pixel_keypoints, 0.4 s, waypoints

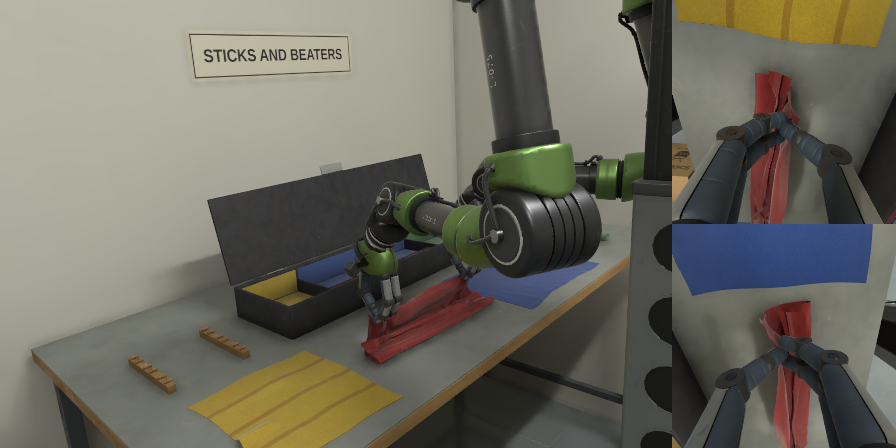R 294 109 1206, 8 97 24, 68 12 -72, 0, tips 0 -4 146, 12 3 147, -12 3 147. L 83 175 1035, 7 97 24, -68 -13 72, 0, tips 0 4 146, 12 -5 147, -12 -5 147. Base. Camera 1295, -8 -97 -24

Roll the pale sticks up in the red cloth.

R639499482632573489640577489t500529481i500477487m500476487 L548551482544636488552641489t500471481i500524487m500523487 B500500500
